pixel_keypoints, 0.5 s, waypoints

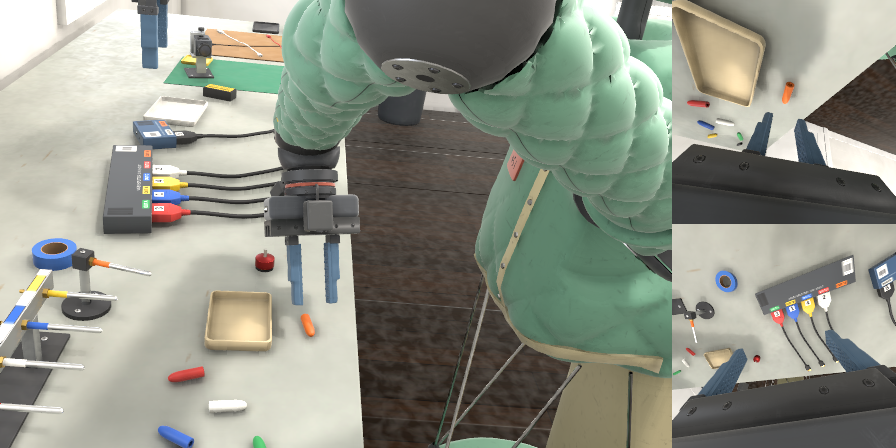R -259 -252 1017, -10 89 45, -10 -46 88, 110. L -27 87 872, 4 100 -3, 96 -3 27, 32. Camera 532, 10 -89 -45

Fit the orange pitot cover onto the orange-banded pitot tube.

R318122500 L470502520
